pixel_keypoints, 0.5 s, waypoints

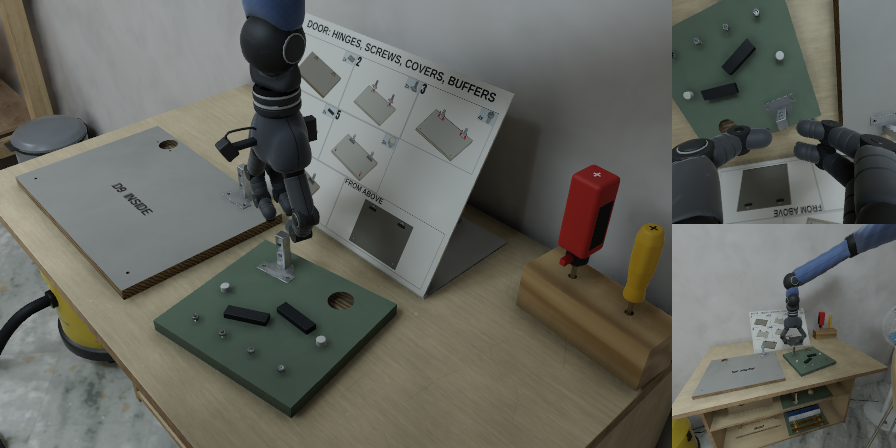R -69 -1 975, 2 81 59, -46 -51 73, 26, tips 0 -25 159, 15 24 160, -15 23 160. Base. Camera 662, -1 -81 -59

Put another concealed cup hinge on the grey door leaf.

R447423523459541524446518520t500500500i500500500m500500500 B500500500
